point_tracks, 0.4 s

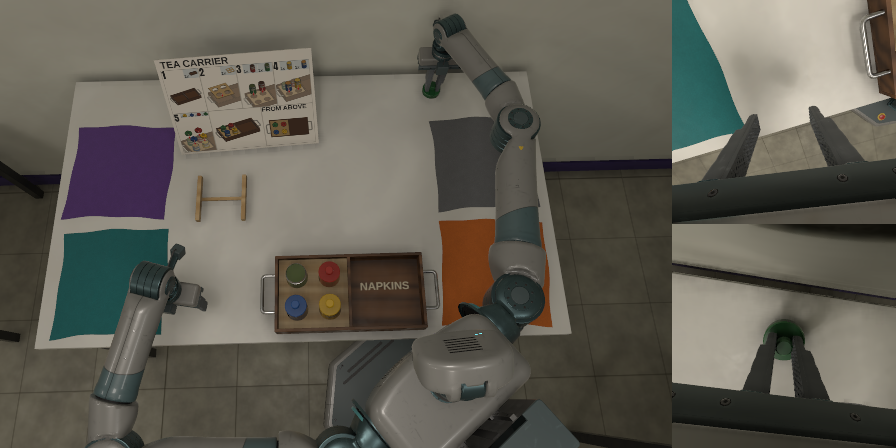R 304 -434 1612, 0 32 95, 100 -3 1, 21. L -365 196 1262, 0 32 95, 99 14 -5, 67. Base. Camera 1417, 0 -32 -95
0: (438.6, 61.7, 1.499)
1: (424.9, 85.5, 1.612)
2: (437.7, 85.2, 1.612)
10: (172.5, 293.4, 1.148)
11: (204.4, 305.0, 1.260)
12: (169.9, 300.0, 1.263)
base: (0.000, 0.000, 0.000)

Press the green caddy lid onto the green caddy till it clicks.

0: (440.0, 55.0, 1.447)
1: (429.0, 80.0, 1.561)
2: (435.5, 79.8, 1.561)
10: (172.6, 293.3, 1.148)
11: (204.5, 304.9, 1.260)
12: (170.0, 299.8, 1.264)
